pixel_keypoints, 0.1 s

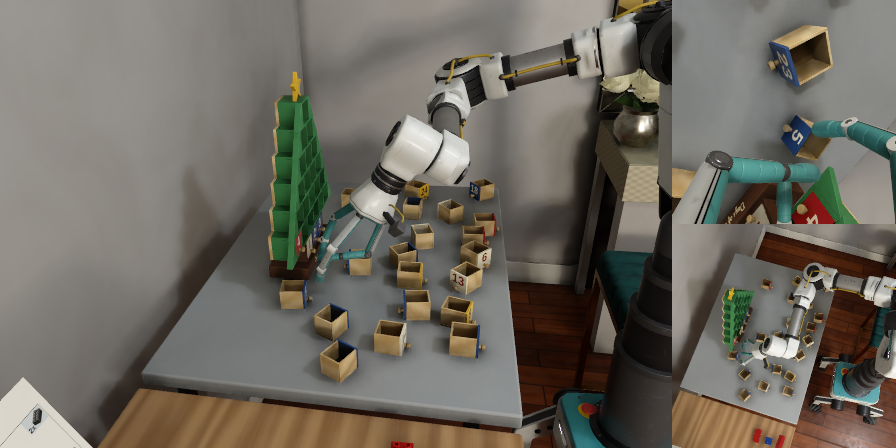R -10 89 1078, -47 77 43, -88 -43 -19, 58, tips 0 30 179, 33 18 199, -33 20 200. Camera 653, -5 -88 -47

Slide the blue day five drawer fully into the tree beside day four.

R522501499510585500476561502t500500500i500500500m500500500
